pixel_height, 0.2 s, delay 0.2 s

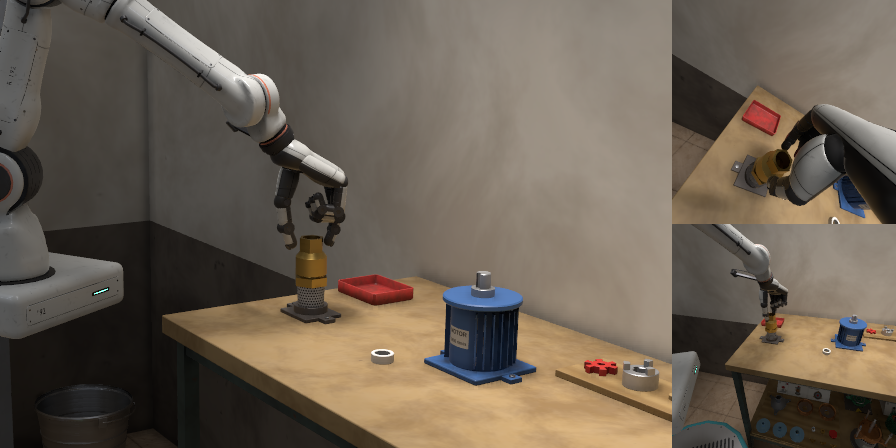R -40 435 2027, -1 100 0, 89 1 45, 34, tips 22 28 177, 21 105 179, 9 62 105, -14 57 93, -31 56 84. Base. Camera 585, 0 20 98, 100 -2 0

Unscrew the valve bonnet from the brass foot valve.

R310236150499528498499t500499500i500500500m499500500r500500500l501500499 B500500500
